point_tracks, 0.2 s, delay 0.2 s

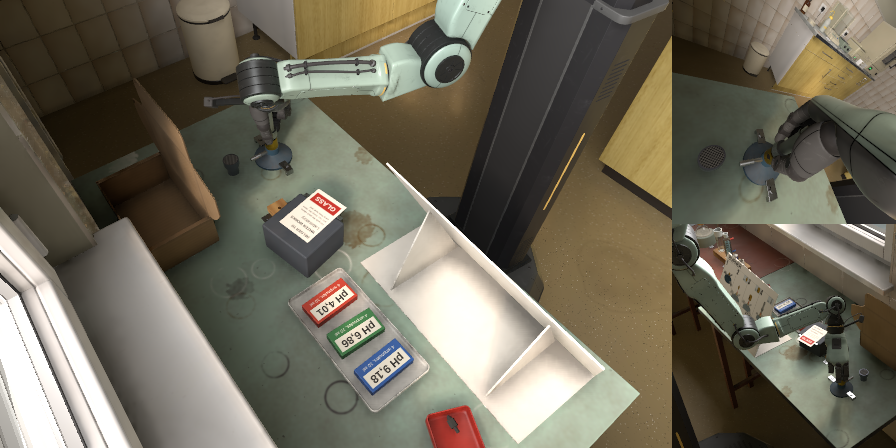R -148 -209 1120, 0 59 81, 3 -81 59, 21, tips 19 36 148, 31 76 150, 7 75 149, -14 52 68. Camera 855, 0 -60 -80
0: (262.5, 86.4, 1.023)
1: (267.7, 136.2, 1.108)
2: (269.7, 123.6, 1.132)
3: (0.019, 0.036, 0.148)
4: (0.031, 0.076, 0.150)
5: (0.007, 0.075, 0.149)
6: (-0.014, 0.052, 0.068)

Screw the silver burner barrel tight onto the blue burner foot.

0: (261.5, 85.0, 1.023)
1: (267.8, 135.9, 1.106)
2: (269.4, 122.8, 1.132)
3: (0.019, 0.035, 0.148)
4: (0.031, 0.077, 0.150)
5: (0.007, 0.077, 0.150)
